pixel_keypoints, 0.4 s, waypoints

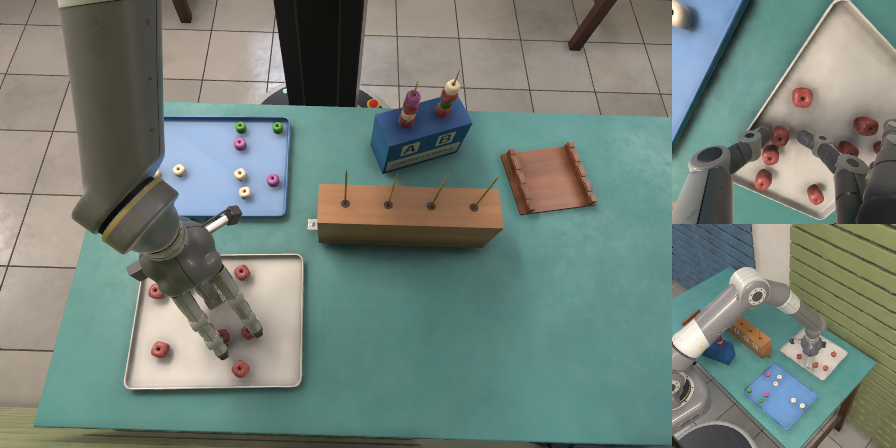R -219 91 694, 1 40 92, 54 77 -34, 34, tips 0 -30 176, 30 124 157, 0 27 178, -30 125 157. Base. Camera 1512, 1 -37 -93

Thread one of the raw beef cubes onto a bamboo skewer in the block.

R346544506366564503377595508t500505500i500500500m500494500r500500500 B501500500
